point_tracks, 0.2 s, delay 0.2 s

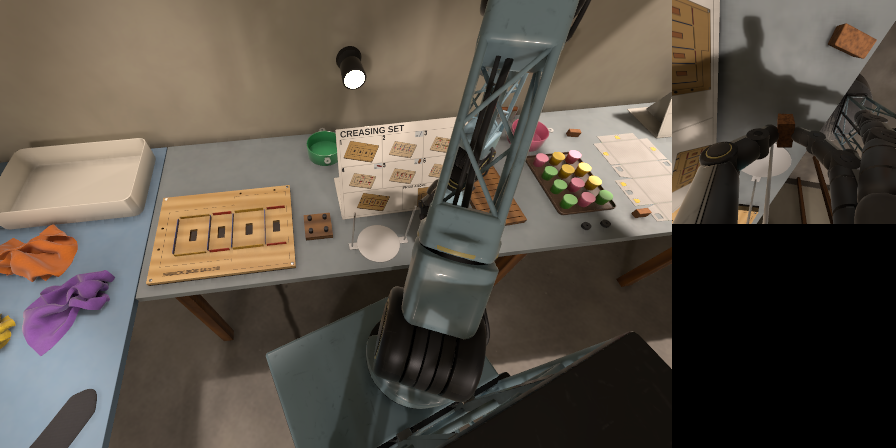R 291 6 1019, -17 64 75, 41 74 -53, 14, tips 0 -18 175, 30 100 174, 0 19 177, -30 98 175. Base. Head -25 56. Camera 922, 0 -55 -83
0: (444.2, 198.4, 0.929)
1: (424.8, 220.9, 1.028)
2: (430.9, 229.0, 1.010)
3: (0.000, -0.018, 0.175)
4: (0.030, 0.100, 0.174)
5: (0.000, 0.019, 0.177)
6: (-0.030, 0.098, 0.175)
base: (0.000, 0.000, 0.000)
head: (-0.437, 0.983)

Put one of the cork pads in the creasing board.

0: (451.6, 179.4, 0.864)
1: (432.1, 207.7, 0.959)
2: (436.4, 212.5, 0.948)
3: (0.000, 0.003, 0.165)
4: (0.030, 0.095, 0.176)
5: (0.000, -0.015, 0.160)
6: (-0.030, 0.095, 0.176)
